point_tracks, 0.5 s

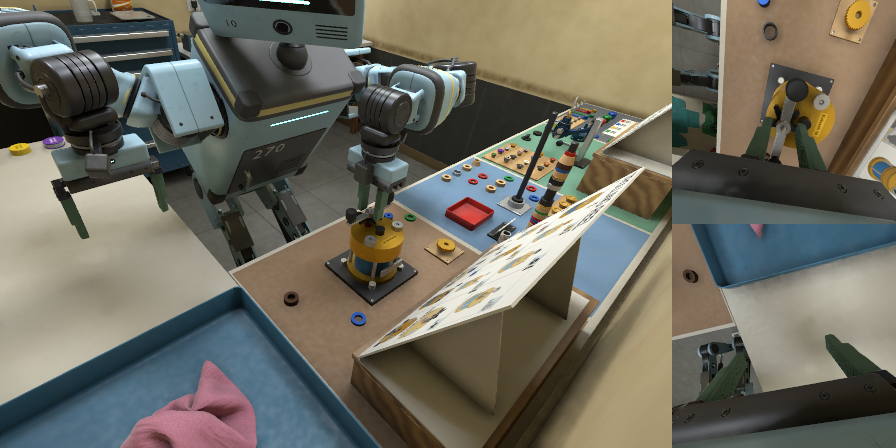R -342 -14 587, -6 79 61, -75 36 -55, 110. L 71 -31 745, -6 79 61, 67 48 -57, 33. Base. Camera 577, 6 -79 -61
0: (98.7, 146.1, 0.514)
1: (164.0, 201.3, 0.623)
2: (77.5, 229.7, 0.551)
10: (377.2, 154.7, 0.673)
11: (379.1, 213.8, 0.730)
12: (360.5, 202.0, 0.760)
base: (0.000, 0.000, 0.000)

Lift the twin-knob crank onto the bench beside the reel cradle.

10: (377.2, 154.8, 0.672)
11: (374.6, 211.1, 0.737)
12: (364.6, 204.7, 0.753)
